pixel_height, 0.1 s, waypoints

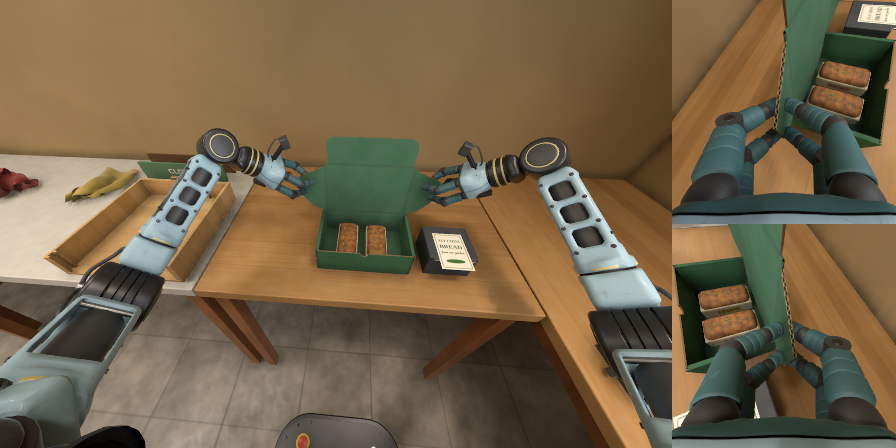R 244 351 472, -65 63 43, 44 -14 89, 0, tips 19 -6 130, 19 8 131, -19 9 131, -19 -5 130. L -82 351 497, 71 63 32, 30 14 -94, 0, tips 19 6 131, 19 -8 130, -19 -8 131, -19 6 131. Base. Head 4 45. Camera 527, 0 71 71, 100 0 0

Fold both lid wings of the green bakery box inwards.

R426197174497548507501t500511494i500481490m500482491r500518490 L307192174496453494500t500488494i500516491m500520489r500482491 B500500500 E496501
